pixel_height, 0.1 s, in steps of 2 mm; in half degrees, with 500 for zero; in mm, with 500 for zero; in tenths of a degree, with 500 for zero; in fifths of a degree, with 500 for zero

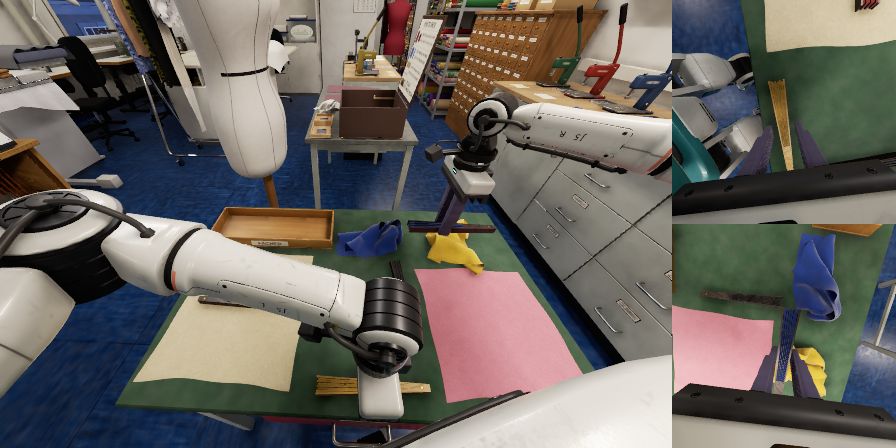R 264 383 403, 0 100 0, 4 0 100, 24. L 52 478 99, 0 100 -1, 2 1 100, 41. Base. Head -17 43. Camera 1297, 0 68 73, 100 0 0

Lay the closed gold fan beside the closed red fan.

R441225457500500500486 L365383407500500500500 B500500500
